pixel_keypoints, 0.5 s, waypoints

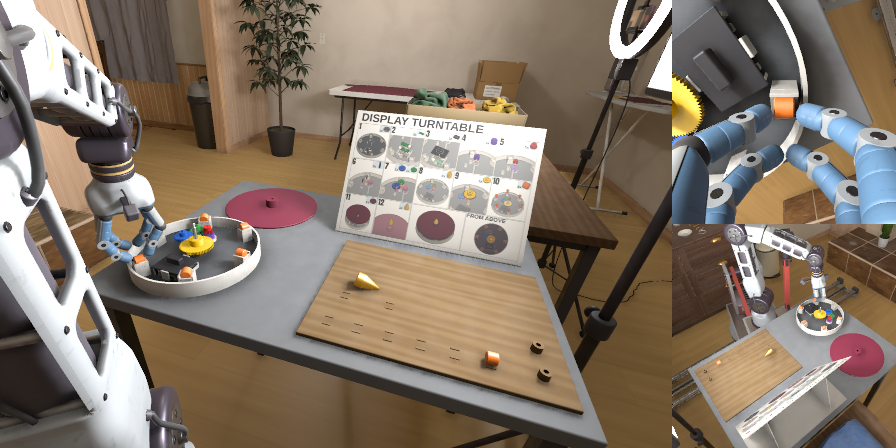R -372 41 617, -13 81 57, -75 29 -59, 17, tips 19 -16 147, 18 17 146, -18 9 147, -18 -8 147. Base. Camera 1168, 5 -88 -48

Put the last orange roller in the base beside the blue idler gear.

R358450417381535427354544429t500495500i500503500m500512500r500488500 B500500500
